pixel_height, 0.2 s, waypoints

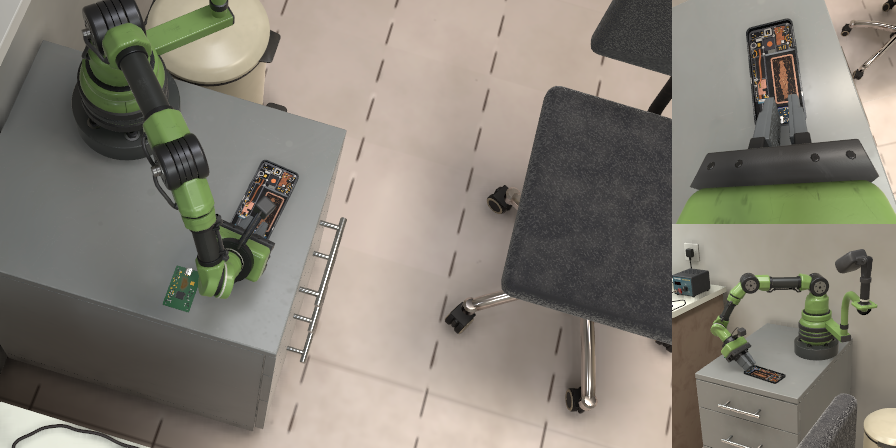R 31 1680 681, 30 65 70, 92 0 -40, 14. Camera 1709, 9 92 38, 100 -10 0

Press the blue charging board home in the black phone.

R252230030500500500500
